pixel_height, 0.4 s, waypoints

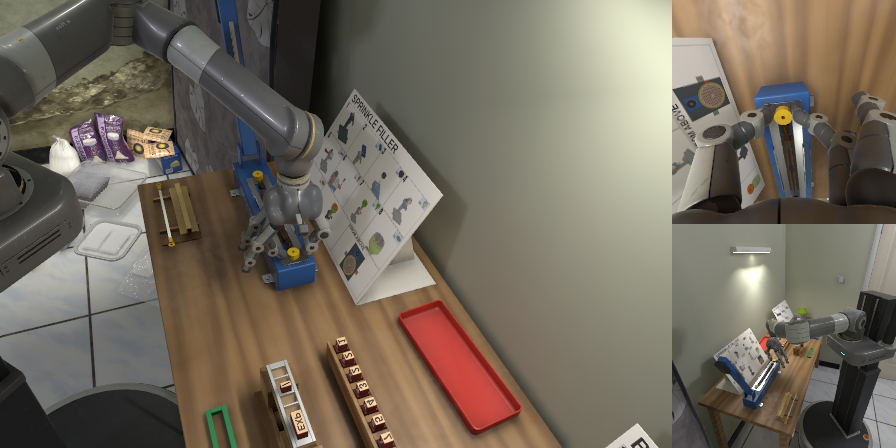R -44 774 771, 0 100 0, -98 0 -20, 26, tips 0 -26 175, 30 96 176, 0 23 177, -30 99 175. Base. Camera 868, 4 67 74, 100 -6 0

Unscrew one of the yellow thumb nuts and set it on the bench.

R292249094501543499503t500499501i500518490m500502501r500514491 B500500500
